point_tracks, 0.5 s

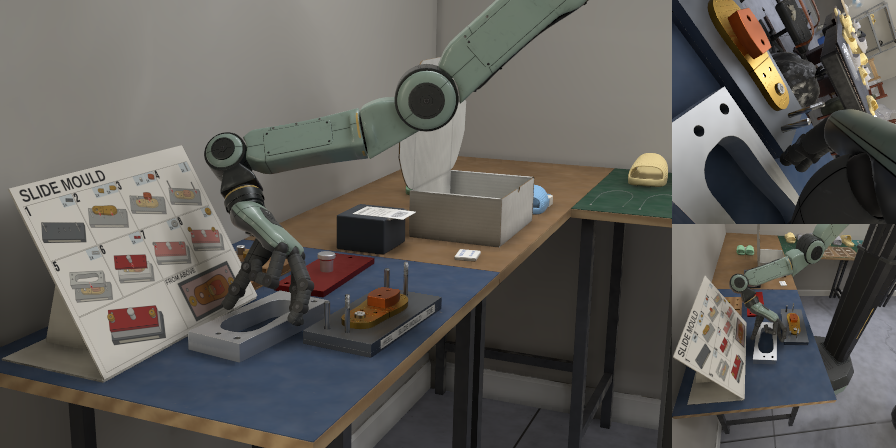R -116 132 1551, -22 97 -13, 85 12 -51, 113, tips 20 -11 148, 30 118 151, 8 123 150, -14 49 79. Base. Camera 545, 0 -97 -24
0: (279.7, 232.9, 1.567)
1: (229.3, 299.0, 1.585)
2: (296.9, 313.1, 1.517)
3: (0.020, -0.011, 0.148)
4: (0.030, 0.118, 0.151)
5: (0.008, 0.123, 0.150)
6: (-0.014, 0.049, 0.079)
base: (0.000, 0.000, 0.000)

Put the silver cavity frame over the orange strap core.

0: (281.2, 242.9, 1.580)
1: (231.2, 308.0, 1.600)
2: (297.9, 323.1, 1.531)
4: (0.030, 0.123, 0.150)
6: (-0.013, 0.049, 0.079)
base: (0.000, 0.000, 0.001)
